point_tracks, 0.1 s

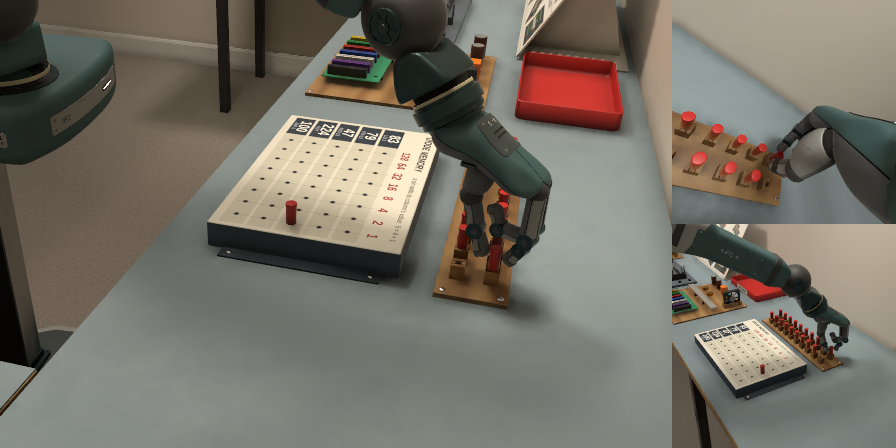R 155 24 763, -4 86 51, 85 30 -44, 5, tips 15 33 124, 16 62 125, 7 43 74. Camera 447, 4 -86 -51
0: (515.3, 133.7, 0.702)
1: (483.6, 243.8, 0.769)
2: (507.4, 251.9, 0.758)
3: (0.015, 0.033, 0.124)
4: (0.016, 0.062, 0.125)
5: (0.007, 0.043, 0.074)

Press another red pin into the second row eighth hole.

0: (515.2, 133.5, 0.702)
1: (485.7, 244.4, 0.767)
2: (505.1, 251.0, 0.759)
3: (0.015, 0.037, 0.124)
4: (0.016, 0.058, 0.125)
